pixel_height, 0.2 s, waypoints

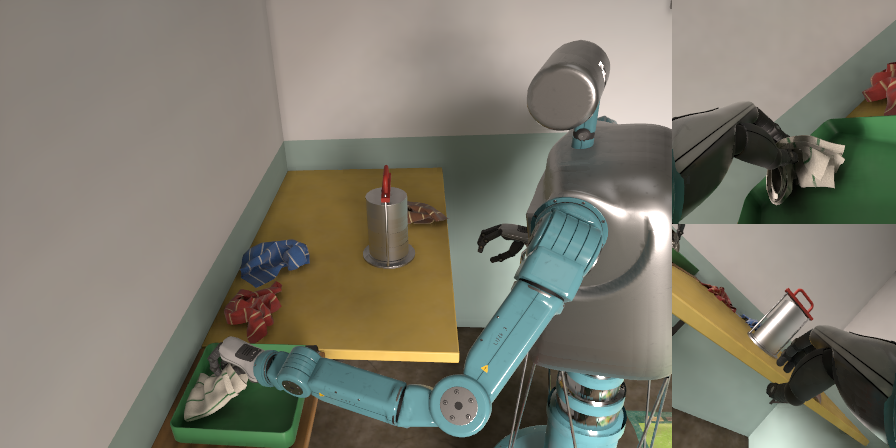R 351 840 1290, -63 75 22, -71 -67 24, 29, tips 15 25 124, 21 69 125, 4 69 125. L -288 786 843, -53 78 33, 72 62 -33, 0, tips 15 -37 126, 22 -51 126, 4 -52 126. Base. Camera 865, -4 48 87, 100 8 0

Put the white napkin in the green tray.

R487252025500500500501t500500500i500500500m500500500 L230373068497499497499t501487496i499508497m501505498 B500500500
